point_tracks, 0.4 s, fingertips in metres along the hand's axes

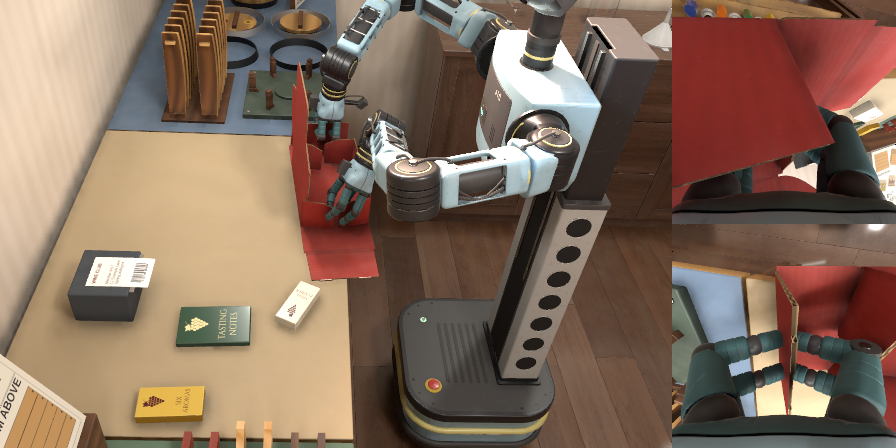R -33 -226 1685, -19 65 73, 13 76 -64, 0, tips 19 -7 107, 19 8 107, -19 8 107, -19 -6 105. L -1 -18 1461, -48 83 27, 24 42 -87, 0, tips 18 9 129, 19 -5 127, -19 -1 124, -19 11 130. Base. Camera 1803, 5 -75 -66
0: (330.8, 97.5, 1.597)
1: (321.6, 132.0, 1.691)
2: (322.5, 137.3, 1.678)
3 thumb: (0.019, -0.007, 0.107)
4 index: (0.019, 0.008, 0.107)
5 middle: (-0.019, 0.008, 0.107)
6 ring: (-0.019, -0.006, 0.105)
10: (361.3, 168.8, 1.428)
11: (335.8, 216.9, 1.452)
12: (333.7, 213.2, 1.470)
13 thumb: (0.018, 0.009, 0.129)
14 index: (0.019, -0.005, 0.127)
15 middle: (-0.019, -0.001, 0.124)
16 ring: (-0.019, 0.011, 0.130)
base: (0.000, 0.000, 0.000)

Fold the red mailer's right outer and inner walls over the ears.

0: (335.4, 98.0, 1.597)
1: (326.6, 132.3, 1.692)
2: (327.1, 137.6, 1.679)
3 thumb: (0.019, -0.001, 0.103)
4 index: (0.019, 0.001, 0.102)
5 middle: (-0.019, 0.002, 0.102)
6 ring: (-0.019, -0.002, 0.103)
10: (359.8, 171.2, 1.428)
11: (333.7, 218.7, 1.454)
12: (332.0, 215.0, 1.472)
13 thumb: (0.018, 0.001, 0.125)
14 index: (0.019, 0.007, 0.119)
15 middle: (-0.019, 0.005, 0.122)
16 ring: (-0.018, -0.007, 0.121)
